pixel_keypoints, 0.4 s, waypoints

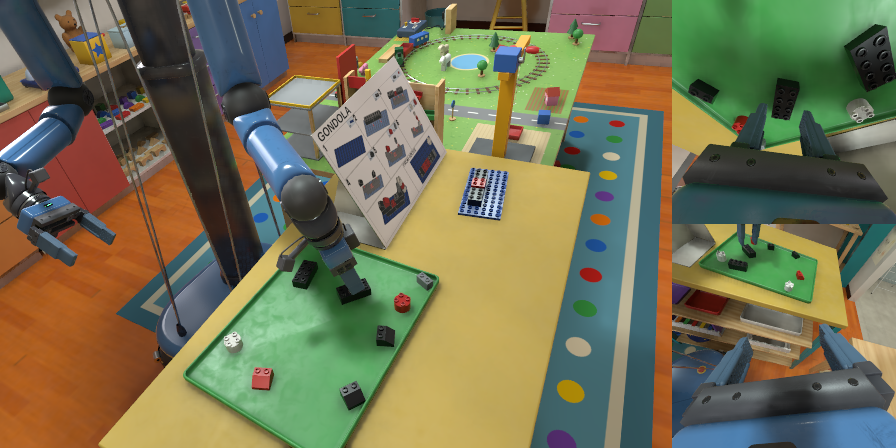R -483 44 892, 82 58 0, -25 34 -91, 94. L 29 103 889, 36 65 67, -33 -58 75, 47. Base. Camera 709, -12 -76 -64

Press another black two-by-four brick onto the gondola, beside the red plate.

R205479500 L493528511510568510522602510 B500500500
